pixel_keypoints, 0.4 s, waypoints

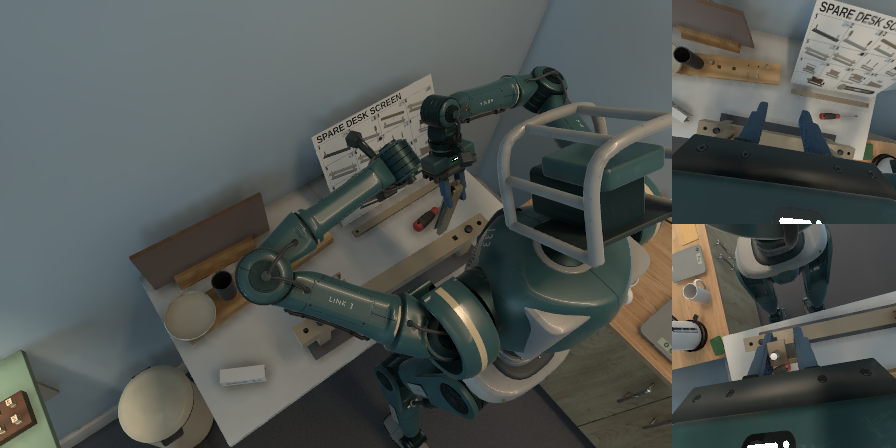R 265 -58 1051, 28 80 53, -84 47 -27, 27. L 58 -76 1009, -24 15 96, 84 -47 28, 45. Base. Camera 1220, 0 -51 -86

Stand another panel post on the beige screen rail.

R609389499620457496613463503 L544424500538436500513456500 B530457500
